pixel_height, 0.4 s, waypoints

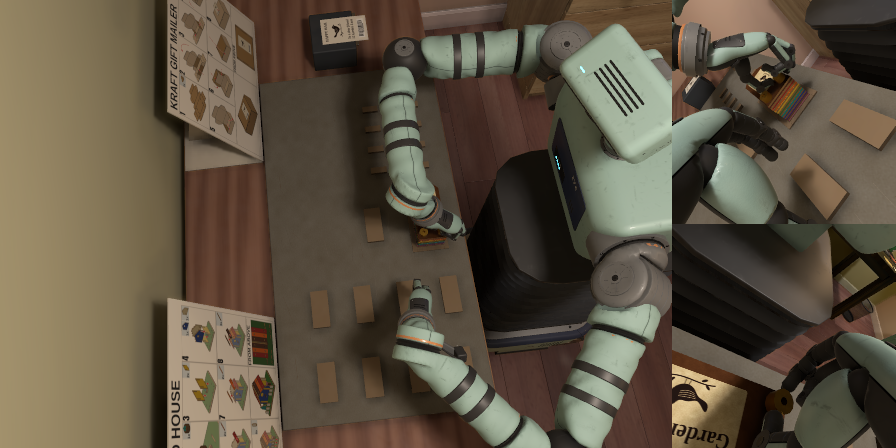R 171 1176 423, -9 100 3, 95 10 -31, 11, tips 14 23 90, 15 56 91, 5 37 62. L 112 1134 241, 0 100 0, -10 0 -100, 71, tips 13 2 104, 18 -81 105, 3 -81 105. Base. Camera 1248, -4 93 35, 100 5 0

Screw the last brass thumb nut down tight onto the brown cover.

R440231072500501500493t500505500i500495500m500500500 L418310114500500500501t500500500i500500500m500500500 B500500500
